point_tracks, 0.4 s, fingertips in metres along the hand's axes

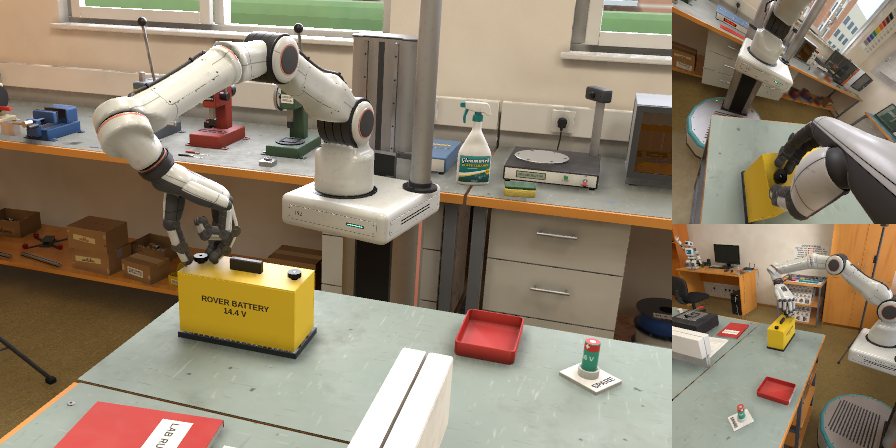R -257 55 1424, -3 94 34, 86 -15 49, 28, tips 21 42 176, 34 92 178, 9 91 178, -14 57 94, -30 55 85. Base. Camera 686, 2 -94 -33
0: (196.5, 191.5, 1.383)
1: (186.4, 254.5, 1.412)
2: (210.8, 250.1, 1.436)
3 thumb: (0.021, 0.042, 0.176)
4 index: (0.034, 0.092, 0.178)
5 middle: (0.009, 0.091, 0.178)
6 ring: (-0.014, 0.057, 0.094)
7 little: (-0.030, 0.055, 0.085)
base: (0.000, 0.000, 0.000)

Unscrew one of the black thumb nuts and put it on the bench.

0: (196.1, 191.3, 1.384)
1: (187.2, 254.3, 1.412)
2: (209.7, 250.4, 1.434)
3 thumb: (0.021, 0.045, 0.176)
4 index: (0.034, 0.089, 0.178)
5 middle: (0.009, 0.086, 0.177)
6 ring: (-0.014, 0.057, 0.093)
7 little: (-0.030, 0.055, 0.084)
